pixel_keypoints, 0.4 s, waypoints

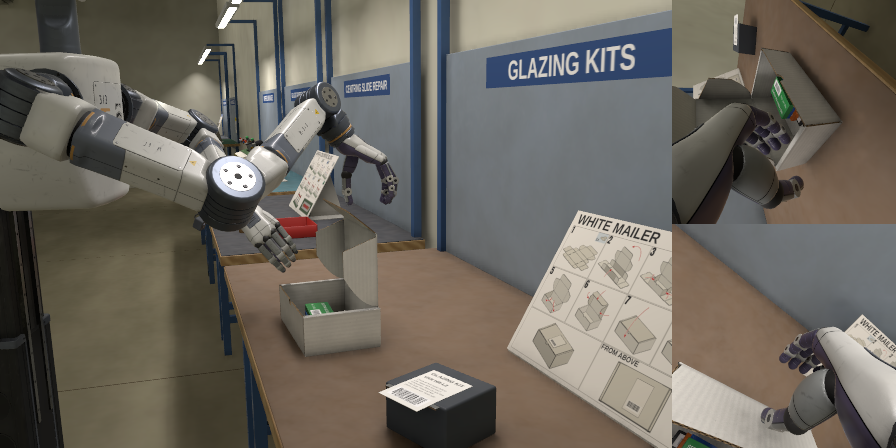R 65 -55 1341, 2 98 18, 97 -6 24, 60, tips 15 9 124, 21 84 126, 4 84 126, -13 85 122, -28 87 109. L -130 88 1481, 56 73 39, -32 -24 92, 42, tips 15 -18 124, 21 -76 125, 4 -75 125, -12 -77 121, -27 -79 109. Base. Camera 480, -3 -98 -18

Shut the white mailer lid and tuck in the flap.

R528374499510461499549457500t500500500i500500500m500500500r500500500l500500500 L412499500439548502447562498t500500500i500500500m500500500r500500500l500501500 B500500500
